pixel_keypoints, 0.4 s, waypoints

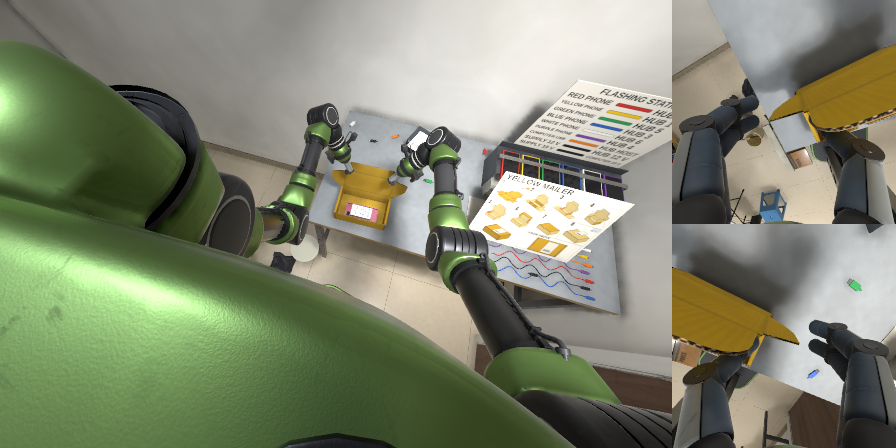R 255 -168 915, 5 19 98, 95 -31 1, 55, tips 0 -37 145, 12 35 147, -12 35 146. L 18 -229 935, 4 18 98, 68 72 -16, 55, tips 0 37 146, 12 -35 147, -12 -35 147. Base. Head 30 69. Camera 1815, 0 -36 -93

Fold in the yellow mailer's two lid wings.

R565416533548438528569435526t500500500i500500500m500500500 L509397529517428523499412525t500500501i500500500m500500500 B500500500 E500500
